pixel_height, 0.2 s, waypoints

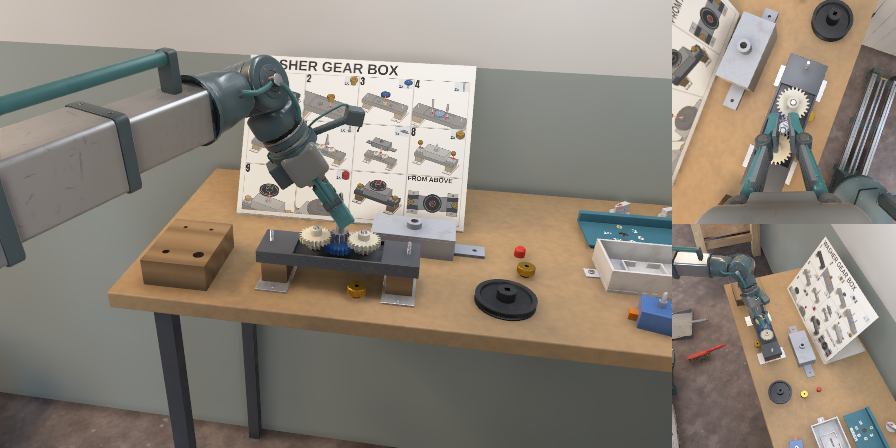R 15 392 766, 51 85 13, 24 0 -97, 11. Camera 507, 1 47 88, 100 -2 0

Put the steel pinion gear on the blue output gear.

R340217108499501500489
